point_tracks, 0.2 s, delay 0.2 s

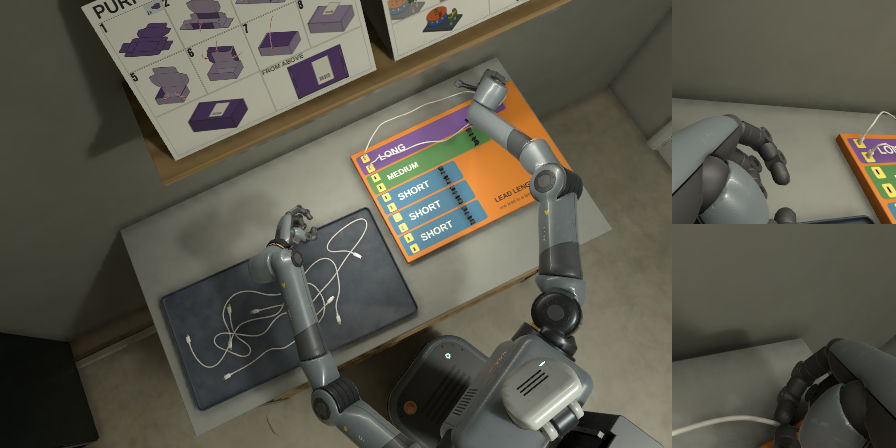R 444 -403 1647, -5 24 97, 49 -84 24, 0, tips 17 35 108, 24 50 109, 6 44 66, -13 41 59. L -62 0 1458, 75 -7 65, 45 78 -44, 9, tips 17 -29 108, 26 -65 109, 6 -44 75, -13 -40 67. Base. Camera 1508, -5 -29 -96
0: (491.6, 72.6, 1.531)
1: (477.1, 95.2, 1.645)
2: (479.9, 90.1, 1.650)
3: (0.017, 0.035, 0.108)
4: (0.024, 0.050, 0.109)
5: (0.006, 0.044, 0.066)
6: (-0.013, 0.041, 0.059)
10: (276.1, 226.3, 1.380)
11: (314.7, 227.3, 1.452)
12: (310.1, 219.0, 1.465)
13: (0.017, -0.029, 0.108)
14: (0.026, -0.065, 0.109)
15: (0.006, -0.044, 0.075)
16: (-0.013, -0.040, 0.067)
base: (0.000, 0.000, 0.000)

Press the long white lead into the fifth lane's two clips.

0: (492.7, 69.9, 1.517)
1: (478.3, 92.8, 1.631)
2: (481.1, 87.7, 1.636)
3: (0.018, 0.039, 0.107)
4: (0.024, 0.046, 0.107)
5: (0.006, 0.045, 0.065)
6: (-0.013, 0.042, 0.057)
10: (276.1, 226.4, 1.380)
11: (314.7, 227.4, 1.452)
12: (310.0, 219.0, 1.465)
14: (0.026, -0.066, 0.109)
16: (-0.013, -0.040, 0.066)
